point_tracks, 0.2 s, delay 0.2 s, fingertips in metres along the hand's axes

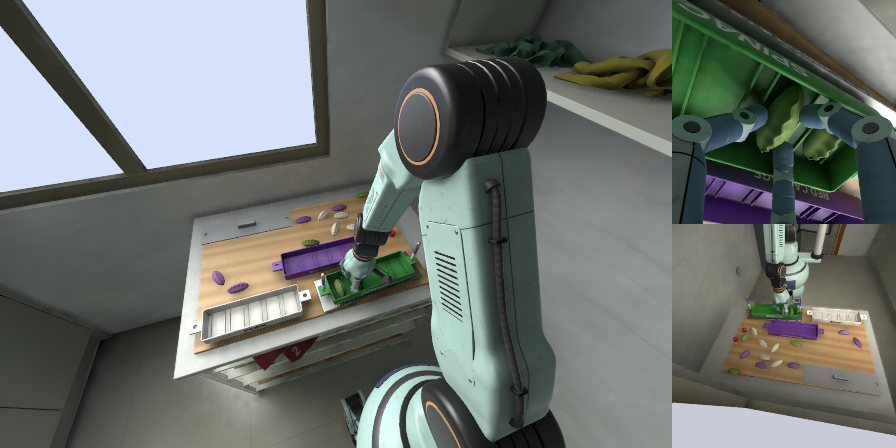R 58 180 744, -10 67 74, -93 20 -31, 30, tips 0 -23 146, 19 11 146, -20 11 146. Base. Camera 1552, 0 -65 -76
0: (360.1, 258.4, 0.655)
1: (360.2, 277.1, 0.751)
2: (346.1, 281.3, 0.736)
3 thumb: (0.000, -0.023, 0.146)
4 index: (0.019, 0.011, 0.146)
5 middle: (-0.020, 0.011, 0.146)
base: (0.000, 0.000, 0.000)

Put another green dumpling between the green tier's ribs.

0: (360.1, 258.7, 0.656)
1: (360.1, 277.3, 0.752)
2: (346.2, 281.5, 0.737)
3 thumb: (0.000, -0.021, 0.145)
4 index: (0.020, 0.011, 0.146)
5 middle: (-0.021, 0.010, 0.146)
